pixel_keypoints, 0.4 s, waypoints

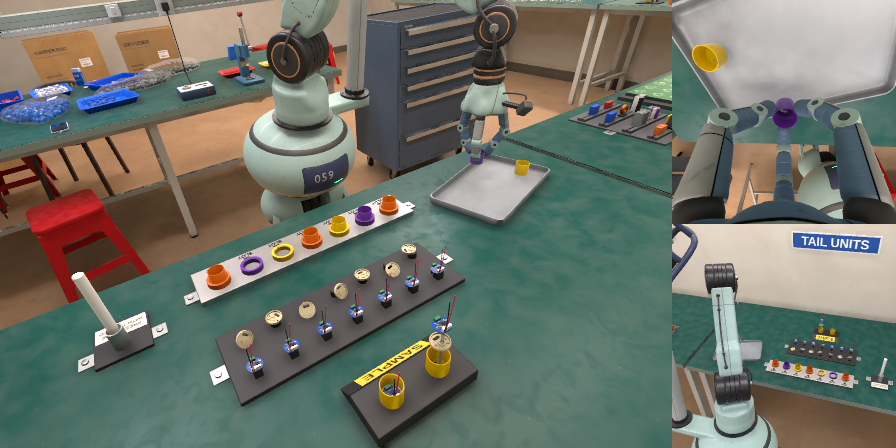R 319 -164 827, 10 81 57, -99 10 3, 25, tips 0 -19 147, 18 11 146, -19 11 146. Base. Camera 439, -9 -82 -57

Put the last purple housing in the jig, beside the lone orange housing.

R603322429606407435592408435t500502499i498498499m503500500 B500500500
